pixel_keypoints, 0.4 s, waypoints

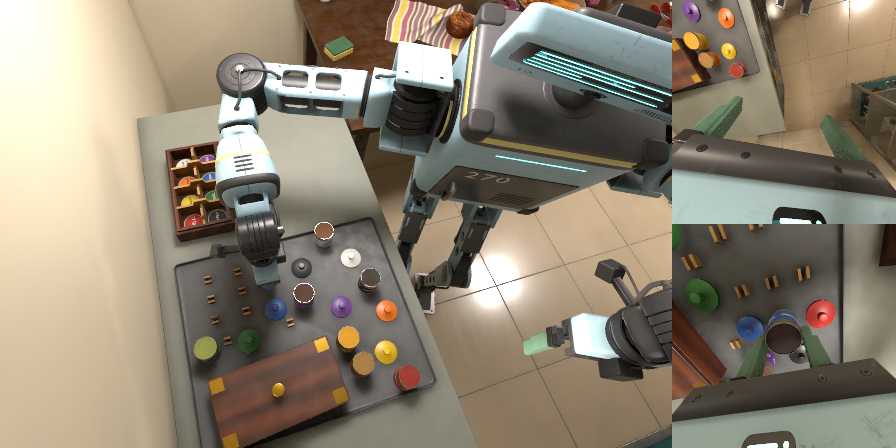R -157 110 898, -8 44 89, -28 -87 41, 47. L 351 194 595, -8 45 89, 99 17 1, 110. Base. Camera 946, 8 -45 -89

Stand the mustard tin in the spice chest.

R414500448422554456417519453 L790668500 B500500500
